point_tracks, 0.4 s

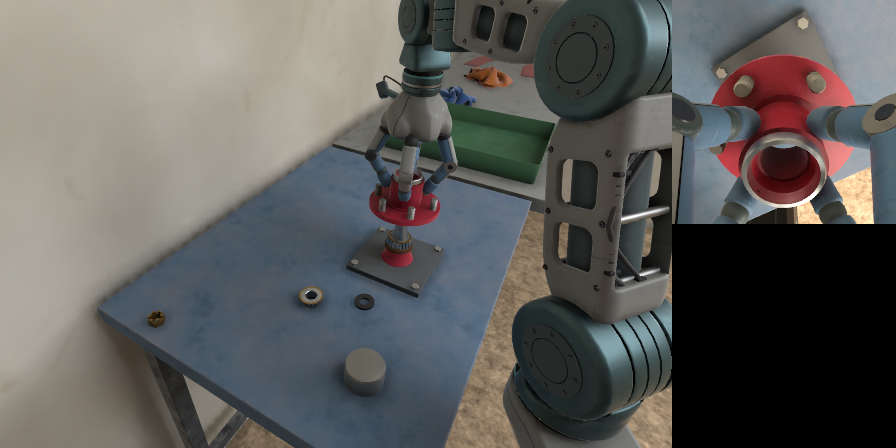R 125 -74 696, -2 81 59, 96 17 -21, 51, tips 0 -35 156, 35 0 157, 0 35 157, -35 0 157. Base. Camera 534, 2 -81 -59
0: (415.9, 114.6, 0.625)
1: (386.6, 177.9, 0.704)
2: (426.9, 184.0, 0.689)
3: (0.000, -0.035, 0.156)
4: (0.035, 0.000, 0.157)
5: (0.000, 0.035, 0.157)
6: (-0.035, 0.000, 0.157)
base: (0.000, 0.000, 0.000)

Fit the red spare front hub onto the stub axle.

0: (413.4, 139.6, 0.649)
1: (389.2, 198.7, 0.726)
2: (420.0, 203.8, 0.714)
3: (0.000, -0.008, 0.144)
4: (-0.008, 0.000, 0.132)
5: (0.000, -0.006, 0.133)
6: (0.007, 0.000, 0.133)
